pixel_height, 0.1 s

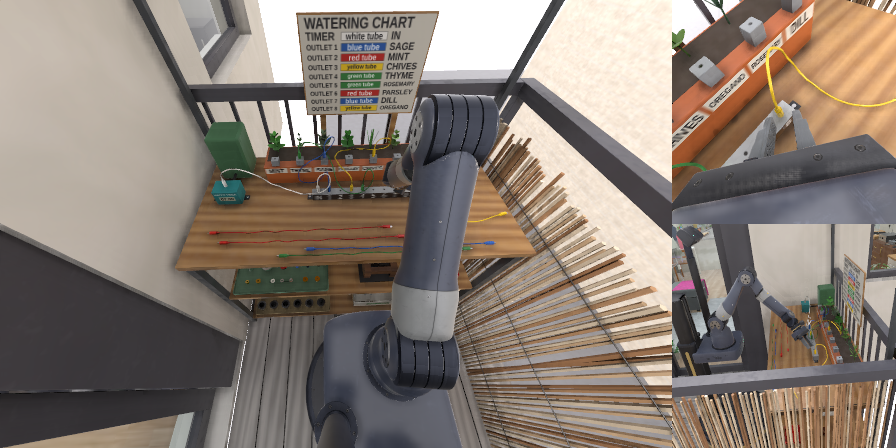R 274 609 625, 44 71 55, 83 -8 -56, 26. Base. Camera 697, 0 81 58, 100 0 0

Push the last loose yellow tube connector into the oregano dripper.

R416184104484483482500 B500500500
